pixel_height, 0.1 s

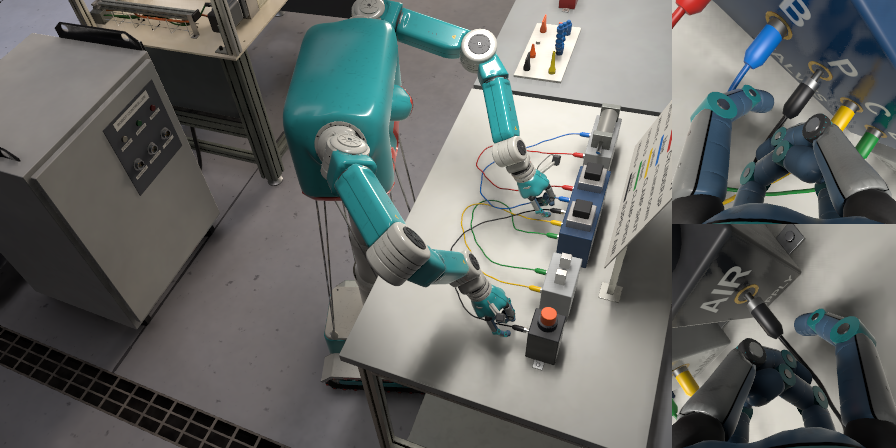R 196 1373 820, 49 84 -22, -76 54 36, 0, tips 0 16 96, 20 0 124, 0 -16 71, -20 0 123. L 365 1374 1173, 49 84 -23, 76 -54 -37, 0, tips 0 -17 97, 19 0 123, 0 17 70, -19 0 124. Base. Camera 1437, -12 75 65, 99 16 0

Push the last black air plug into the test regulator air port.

R507323063500500500500t500507489i500500500m500499508r499500500 L547207062500499499500t500494488i500500500m500501508r500500500
